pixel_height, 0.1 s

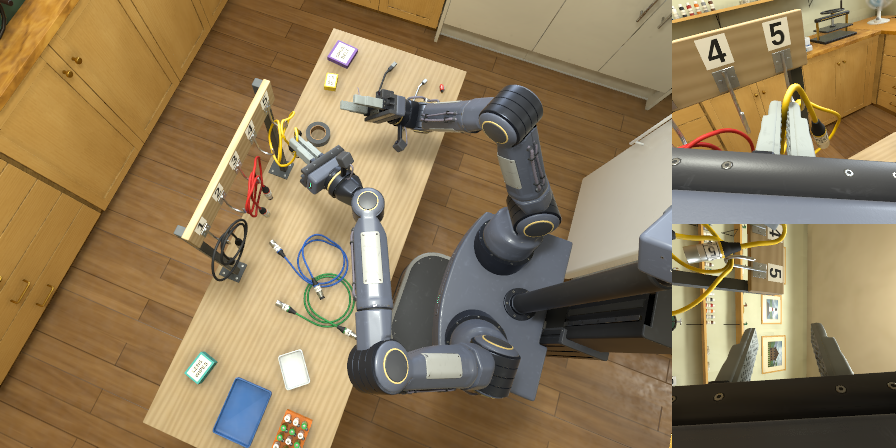R 32 858 550, -87 -48 -11, 49 -83 -28, 50. L -92 830 430, -69 9 72, 71 27 65, 5. Base. Camera 1222, -1 96 28, 100 1 0

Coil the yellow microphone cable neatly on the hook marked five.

R363097358502500483500 L296142392500500500495
